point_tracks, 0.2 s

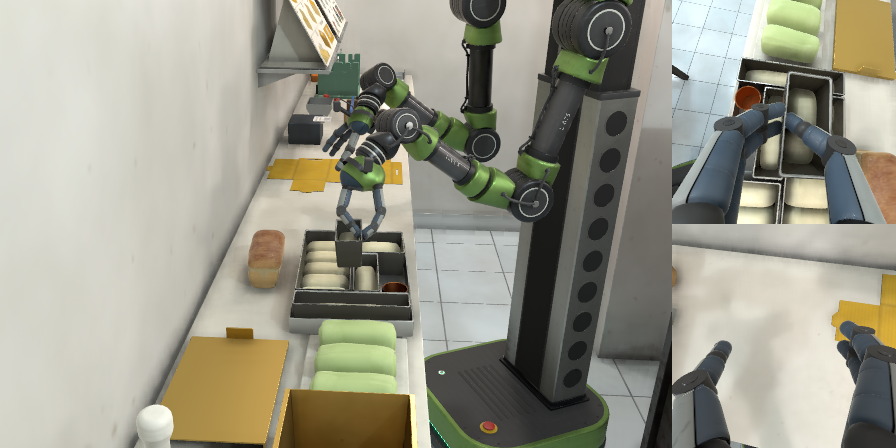R -3 -175 1846, -57 79 23, -19 -40 90, 119, tips 0 -69 146, 12 68 147, -12 68 147. L 50 14 1385, -3 97 -24, -100 -4 -1, 0, tips 0 7 144, 12 -6 146, -12 -7 146. Base. Camera 726, 1 -91 -41
0: (360.2, 118.5, 1.818)
1: (338.9, 164.8, 1.783)
2: (329.1, 148.2, 1.908)
3: (0.000, -0.069, 0.146)
4: (0.012, 0.068, 0.147)
5: (-0.012, 0.068, 0.147)
10: (361.8, 172.0, 1.414)
11: (355.3, 229.8, 1.385)
12: (365.5, 230.2, 1.385)
13: (0.000, 0.007, 0.144)
14: (0.012, -0.006, 0.146)
15: (-0.012, -0.007, 0.146)
base: (0.000, 0.000, 0.000)

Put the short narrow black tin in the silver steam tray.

0: (360.1, 118.5, 1.818)
1: (338.8, 164.8, 1.783)
2: (329.0, 148.2, 1.908)
10: (390.7, 174.5, 1.440)
11: (384.4, 231.3, 1.410)
12: (394.5, 231.7, 1.410)
13: (0.000, -0.015, 0.132)
14: (0.012, 0.011, 0.137)
15: (-0.012, 0.012, 0.137)
